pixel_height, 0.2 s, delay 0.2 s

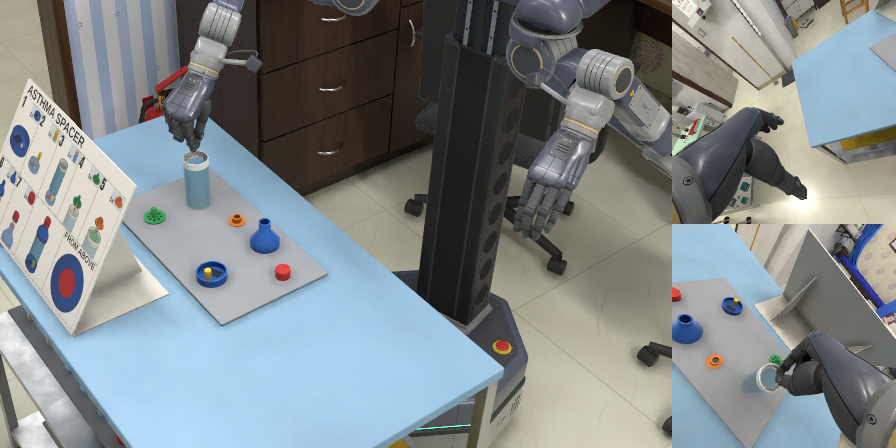R -238 1102 1619, 0 100 0, -54 0 -84, 0, tips 14 41 124, 17 52 125, 7 44 70, -10 41 62, -21 40 56. L 364 976 1277, 0 100 0, 61 0 79, 96, tips 15 12 123, 21 -106 124, 4 -106 125, -13 -107 122, -28 -104 102. Base. Camera 1251, 2 62 78, 100 -4 0

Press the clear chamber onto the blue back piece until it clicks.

R193145145500500500500t501505498i501496499m500500499r500501499l500500499 L538209275500500500500 B500500500
